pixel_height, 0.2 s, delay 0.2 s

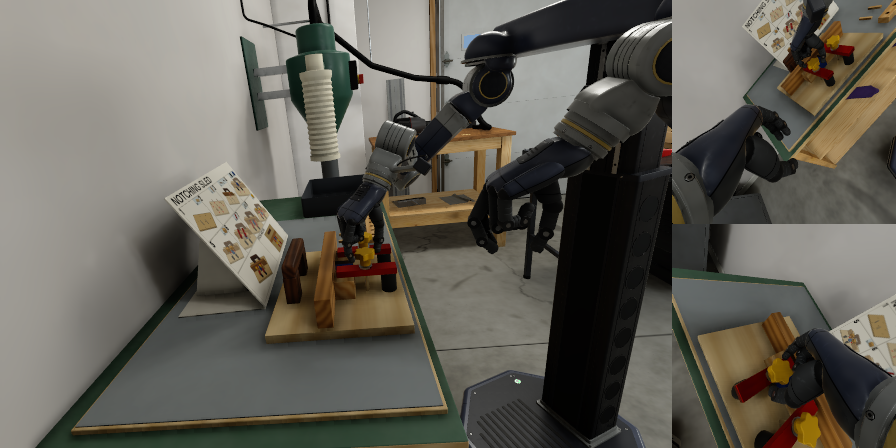R 26 298 653, 0 100 1, -84 1 -54, 31, tips 15 15 124, 15 78 125, 7 43 72, -10 42 61, -22 40 55. L 216 201 428, 0 100 0, 94 0 -34, 38, tips 15 -20 124, 24 -73 125, 7 -73 125, -10 -40 66, -21 -39 60. Base. Camera 417, -4 33 94, 99 11 0

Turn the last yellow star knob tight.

R363251120499403500501t500499500i500500500m500500503r500499504l501499504 L513241216500500500501t500500500i500500500r500500500l501500499 B500500500
